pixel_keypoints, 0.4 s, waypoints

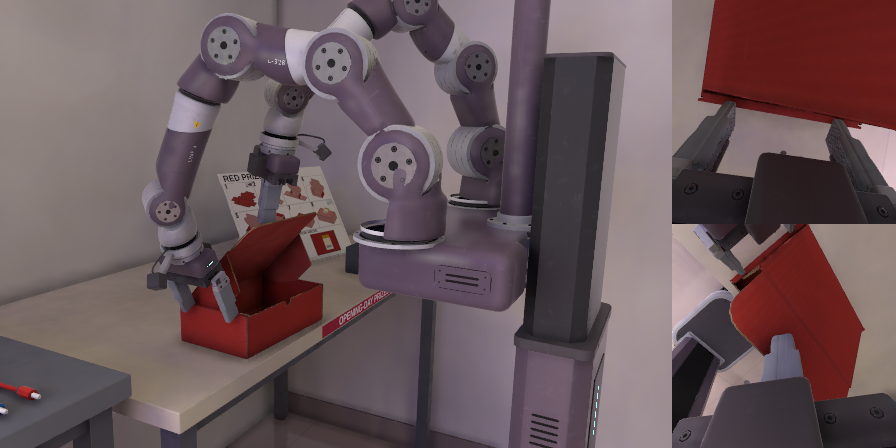R -128 -15 1087, -19 94 29, -53 -35 77, 0. L -231 151 1068, 20 83 52, 86 10 -49, 93. Base. Camera 435, 2 -98 -18

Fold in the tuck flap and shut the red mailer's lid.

R459462494456561488452556489 L351549502397637500348620502 B500500500
